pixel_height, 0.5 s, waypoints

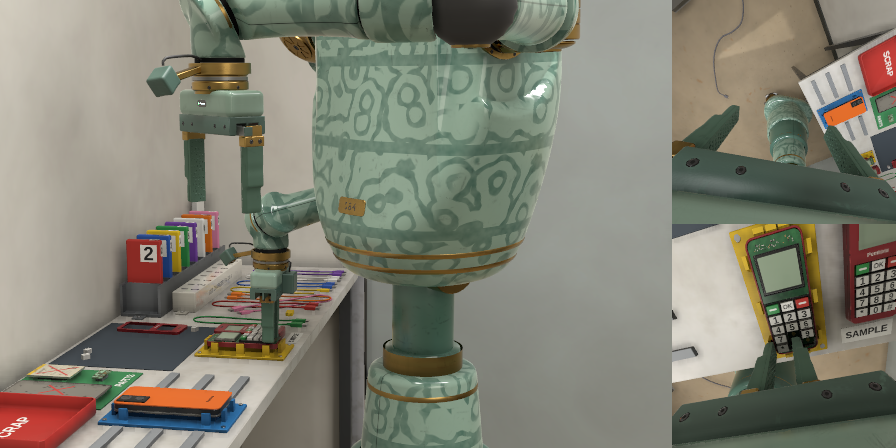R -119 463 1644, -2 100 0, 17 0 99, 22. L -130 143 1082, 0 100 0, -61 0 79, 110. Base. Camera 503, 0 16 99, 100 0 0

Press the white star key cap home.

R268326052500500498500 L222196360 B500500500
